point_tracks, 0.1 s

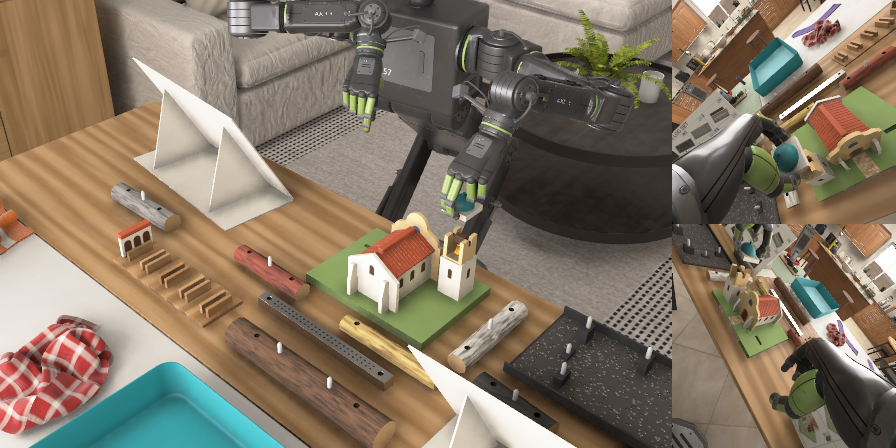R 73 -224 1733, 0 83 56, -24 55 -80, 22, tips 15 21 124, 15 73 125, 6 43 74, -10 40 66, -21 39 60. L 233 -37 1465, 0 82 57, 69 -41 60, 49, tips 15 -15 124, 23 -78 125, 6 -78 125, -10 -43 55, -22 -42 51. Base. Camera 1789, 0 -82 -57
0: (370.0, 68.5, 1.666)
1: (370.5, 115.9, 1.750)
2: (366.6, 124.4, 1.716)
3: (0.015, 0.021, 0.124)
4: (0.015, 0.073, 0.125)
5: (0.006, 0.043, 0.074)
6: (-0.010, 0.040, 0.066)
7: (-0.021, 0.039, 0.060)
10: (467.7, 145.8, 1.397)
11: (472.5, 195.8, 1.485)
12: (450.4, 210.6, 1.444)
13: (0.015, -0.015, 0.124)
14: (0.023, -0.078, 0.125)
15: (0.006, -0.078, 0.125)
16: (-0.010, -0.043, 0.055)
17: (-0.022, -0.042, 0.051)
base: (0.000, 0.000, 0.000)

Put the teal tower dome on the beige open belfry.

0: (369.2, 68.7, 1.666)
1: (369.8, 116.1, 1.750)
2: (365.9, 124.6, 1.717)
3: (0.015, 0.020, 0.124)
10: (467.2, 151.1, 1.400)
11: (470.2, 202.3, 1.484)
12: (452.7, 214.1, 1.452)
13: (0.017, -0.033, 0.121)
14: (0.023, -0.069, 0.124)
15: (0.006, -0.070, 0.124)
16: (-0.010, -0.044, 0.055)
